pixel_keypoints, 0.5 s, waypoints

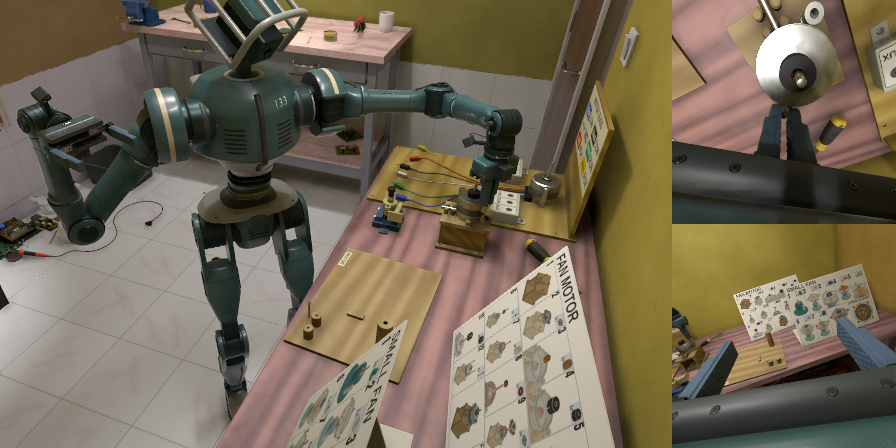R -438 -136 913, 84 38 -38, -53 49 -69, 110. L 383 -61 1223, -2 82 57, 88 -26 40, 8. Base. Camera 804, 3 -82 -57

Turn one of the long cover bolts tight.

R231363500 L659400499651458506647468493 B500500500
